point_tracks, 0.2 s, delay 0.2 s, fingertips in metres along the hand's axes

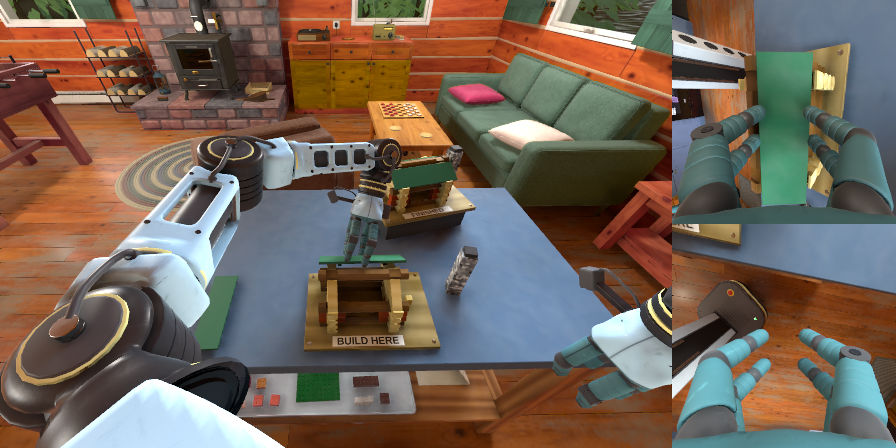R 330 201 349, 0 74 67, 98 -14 15, 31, tips 19 -24 131, 19 24 131, -19 24 131, -19 -24 131. L 43 67 593, -23 97 11, -1 -12 99, 38, tips 18 28 130, 19 -27 130, -19 -34 131, -19 35 131. Base. Head 40 42. Camera 574, 0 -74 -67
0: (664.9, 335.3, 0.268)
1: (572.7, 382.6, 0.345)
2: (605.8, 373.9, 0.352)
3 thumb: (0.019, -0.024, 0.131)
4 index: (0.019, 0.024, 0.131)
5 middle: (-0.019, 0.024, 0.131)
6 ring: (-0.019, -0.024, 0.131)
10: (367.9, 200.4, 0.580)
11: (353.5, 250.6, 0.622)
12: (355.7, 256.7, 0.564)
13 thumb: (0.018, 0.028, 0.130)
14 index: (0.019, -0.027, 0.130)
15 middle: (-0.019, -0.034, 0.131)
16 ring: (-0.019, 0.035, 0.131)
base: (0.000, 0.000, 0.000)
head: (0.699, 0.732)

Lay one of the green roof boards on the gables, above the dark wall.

0: (665.0, 335.6, 0.268)
1: (572.7, 382.8, 0.345)
2: (605.7, 374.1, 0.352)
4 index: (0.019, 0.023, 0.131)
10: (367.4, 203.3, 0.584)
11: (353.4, 253.6, 0.619)
12: (355.0, 258.3, 0.576)
13 thumb: (0.018, 0.025, 0.129)
14 index: (0.019, -0.021, 0.129)
15 middle: (-0.019, -0.021, 0.129)
16 ring: (-0.019, 0.022, 0.129)
head: (0.696, 0.732)
